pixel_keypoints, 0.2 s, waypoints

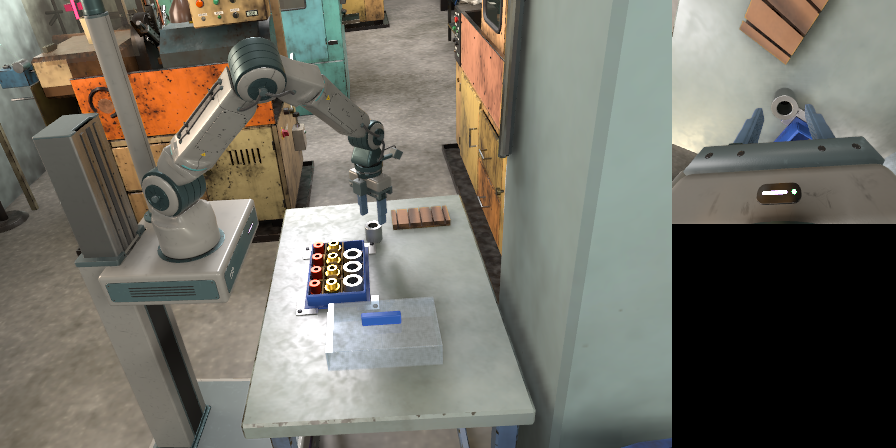R 96 -23 1410, 11 85 52, 62 35 -70, 60. Base. Camera 796, -11 -85 -52

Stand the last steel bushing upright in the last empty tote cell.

R533434507527487507546504507 B500500500
